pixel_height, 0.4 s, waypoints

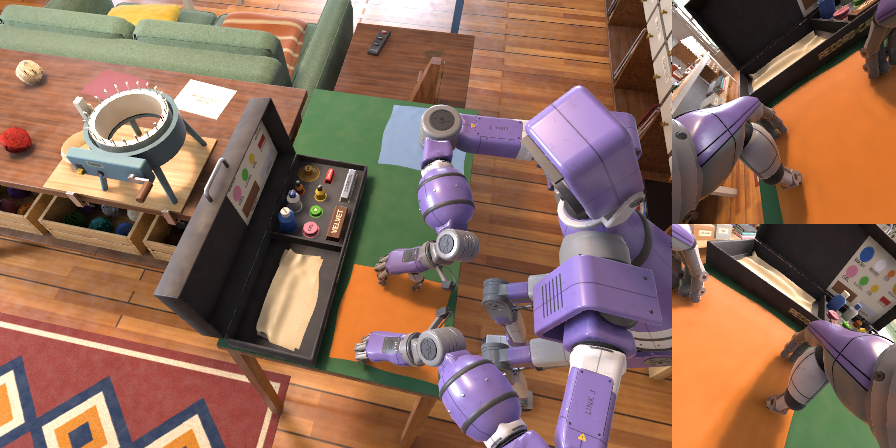R 109 1081 518, -3 100 -3, -97 -2 26, 63, tips 15 8 124, 21 85 126, 4 86 125, -12 86 122. L 62 1081 344, 0 100 4, 97 1 -26, 62, tips 15 -8 124, 21 -86 125, 4 -85 125, -13 -86 121. Base. Camera 1096, -4 84 54, 100 4 0

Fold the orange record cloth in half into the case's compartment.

R398283013500499499478t500507501i500493500m500495500r500493500 L383353012501499499479t500495500i500507500m500505500r500507500 B500500500
